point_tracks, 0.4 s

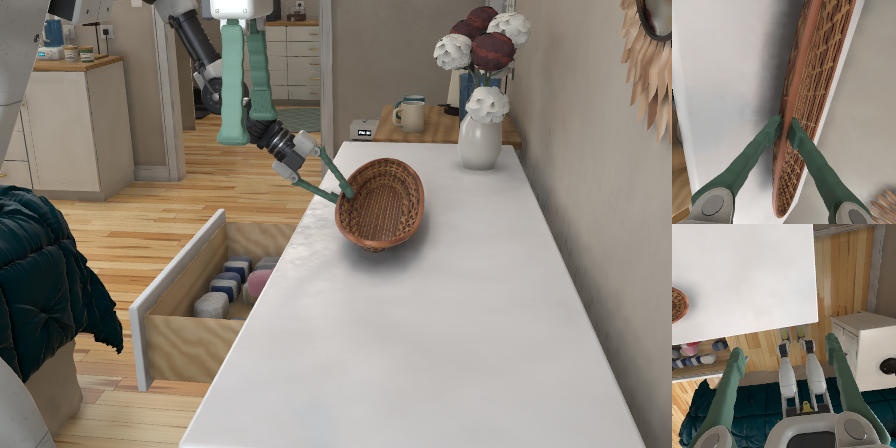R -101 -119 811, 1 94 34, -13 34 -93, 124. L 19 -58 1487, 77 63 13, 63 -70 -34, 7. Camera 1331, -1 -94 -34
0: (242.9, 13.4, 0.771)
1: (262.8, 109.4, 0.878)
2: (231.8, 134.3, 0.744)
10: (300.8, 159.7, 1.472)
11: (348.1, 191.3, 1.482)
12: (340.1, 200.2, 1.491)

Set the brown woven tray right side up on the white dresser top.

0: (242.7, 13.3, 0.770)
1: (262.7, 109.4, 0.878)
2: (231.5, 134.2, 0.744)
10: (300.9, 170.3, 1.479)
11: (347.2, 202.6, 1.491)
12: (341.3, 209.2, 1.497)
